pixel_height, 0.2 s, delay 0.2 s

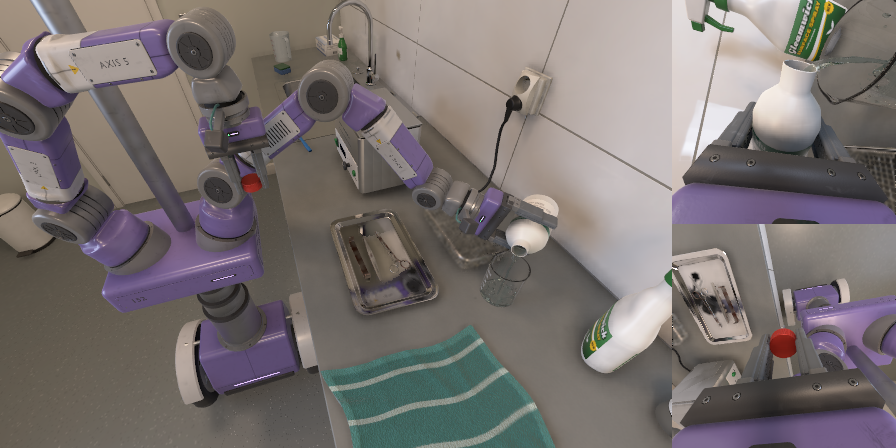R -179 321 449, 0 100 1, -96 0 -27, 34. L 363 484 428, 85 22 -48, -23 97 5, 72. Camera 598, -6 70 71, 100 8 0

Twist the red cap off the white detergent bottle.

R250181277500500500466 L536233116504500497492
